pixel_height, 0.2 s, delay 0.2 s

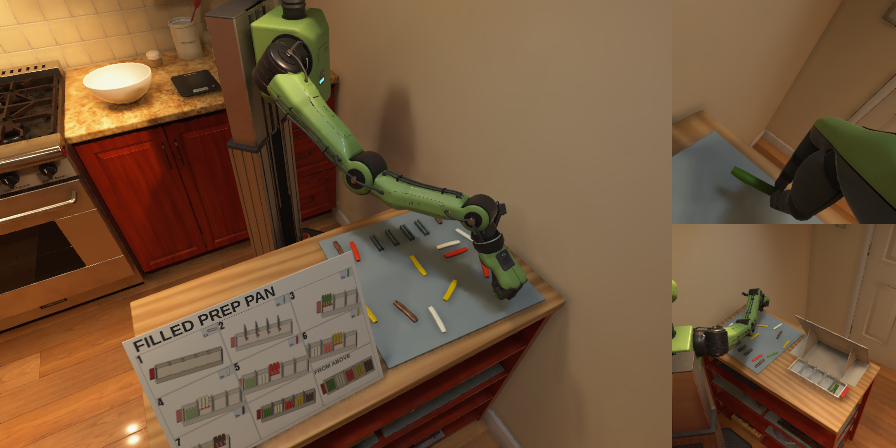R 384 768 555, 7 100 5, 56 0 -83, 0, tips 15 36 125, 16 53 126, 6 45 64, -10 42 57. Base. Camera 830, -1 69 72, 100 1 0

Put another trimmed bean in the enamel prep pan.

R505281101500500500501t501508498i502492497m500500500r500500500 B500500500
